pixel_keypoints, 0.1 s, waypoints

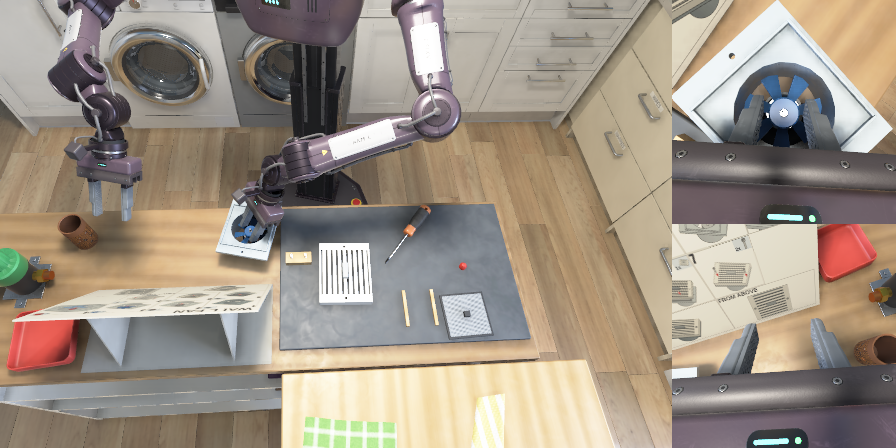R -469 -25 879, -15 92 35, -98 -17 5, 53. L -218 14 1062, -45 65 61, -55 -74 39, 40. Base. Camera 1000, 4 -49 -87

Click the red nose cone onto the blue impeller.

R274397500293485500260476500 L430445467407484469418510469 B500500500
